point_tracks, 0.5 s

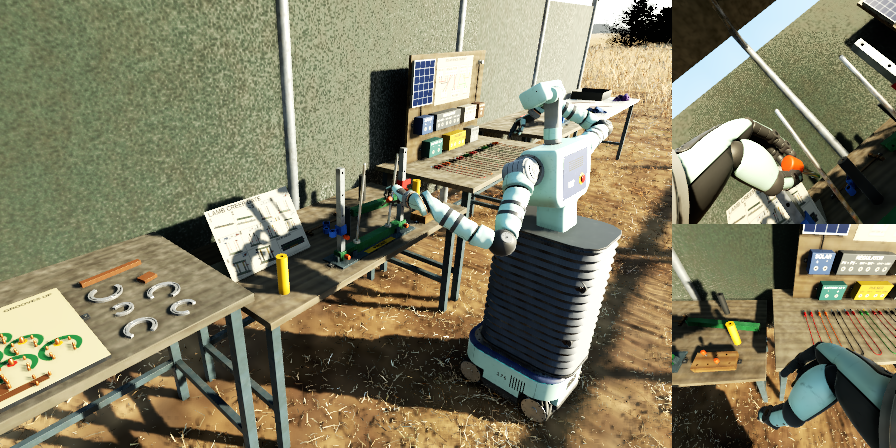R 895 -447 2075, -43 90 -7, -31 -7 95, 30, tips 13 10 105, 13 69 106, 5 36 62. L 211 -98 1629, -38 36 85, 47 87 -16, 13, tips 13 -25 104, 20 -51 105, 5 -50 105. Base. Camera 883, -2 -91 -41
0: (523.5, 112.6, 2.084)
1: (517.4, 133.0, 2.051)
2: (510.3, 134.3, 2.099)
3: (0.013, 0.010, 0.105)
4: (0.013, 0.069, 0.106)
5: (0.005, 0.036, 0.062)
10: (404.6, 184.7, 1.527)
11: (390.6, 201.6, 1.627)
12: (386.5, 194.4, 1.632)
13: (0.013, -0.025, 0.104)
14: (0.020, -0.051, 0.105)
15: (0.005, -0.050, 0.105)
base: (0.000, 0.000, 0.000)

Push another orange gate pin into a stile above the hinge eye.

0: (523.5, 112.6, 2.083)
1: (517.4, 133.0, 2.051)
2: (510.3, 134.3, 2.098)
10: (397.7, 194.2, 1.512)
11: (376.6, 200.5, 1.610)
12: (375.1, 195.5, 1.608)
13: (0.014, -0.035, 0.101)
14: (0.019, -0.046, 0.103)
15: (0.005, -0.047, 0.103)
